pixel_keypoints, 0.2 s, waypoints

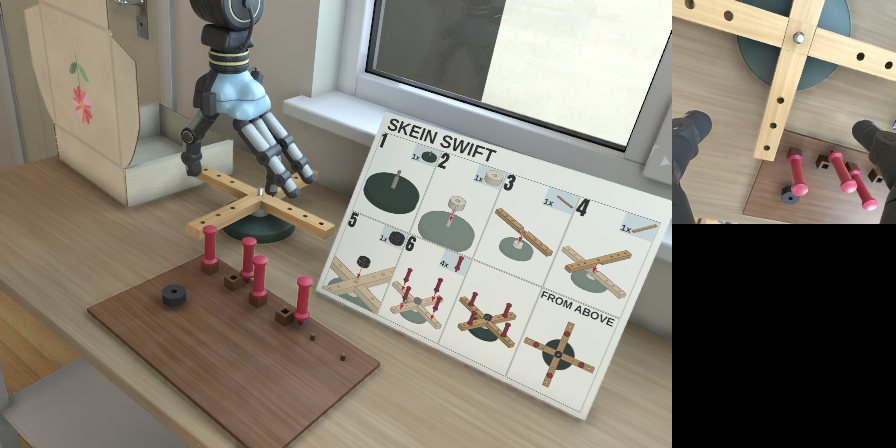R -172 -84 963, -6 87 49, 92 24 -31, 125, tips 0 -76 176, 30 124 157, 0 72 178, -30 125 157. Camera 560, 11 -86 -50

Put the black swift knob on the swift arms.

R390318485357414475431432500t500506499i500500500m500489500r500499500
